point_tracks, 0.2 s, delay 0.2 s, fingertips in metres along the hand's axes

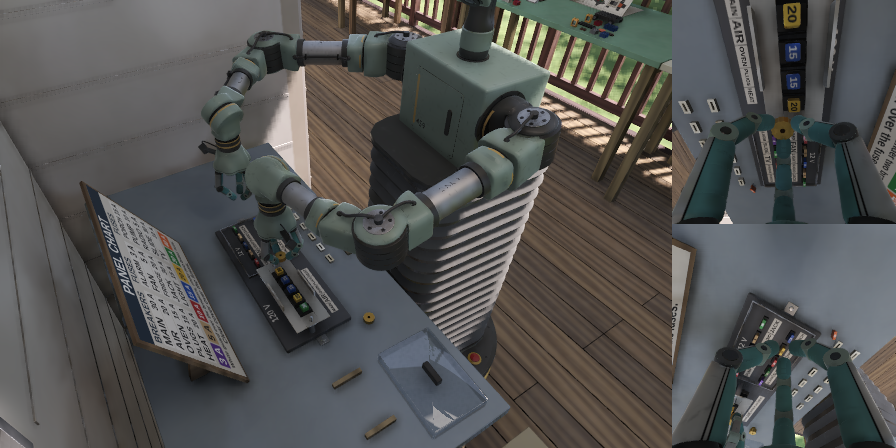R -259 -82 1204, 1 72 69, 85 -37 37, 14, tips 0 -15 147, 13 8 147, -13 7 147. L -134 73 1081, 2 72 69, -52 60 -61, 22, tips 0 18 146, 17 -10 146, -16 -10 146. Base. Camera 901, -1 -72 -69
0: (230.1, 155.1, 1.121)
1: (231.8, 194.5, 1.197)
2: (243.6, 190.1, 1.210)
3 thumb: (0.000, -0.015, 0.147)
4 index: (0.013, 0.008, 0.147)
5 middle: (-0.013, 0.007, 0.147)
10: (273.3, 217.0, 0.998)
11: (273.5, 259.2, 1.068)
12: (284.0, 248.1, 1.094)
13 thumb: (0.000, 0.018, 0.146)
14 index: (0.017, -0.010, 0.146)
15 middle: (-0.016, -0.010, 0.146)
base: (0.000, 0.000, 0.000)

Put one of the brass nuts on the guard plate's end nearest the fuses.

0: (230.3, 155.1, 1.120)
1: (232.0, 194.4, 1.197)
2: (243.8, 190.1, 1.209)
10: (265.0, 217.8, 1.006)
11: (267.4, 257.8, 1.080)
12: (273.8, 250.4, 1.097)
13 thumb: (0.000, 0.010, 0.142)
14 index: (0.008, -0.005, 0.141)
15 middle: (-0.006, -0.005, 0.141)
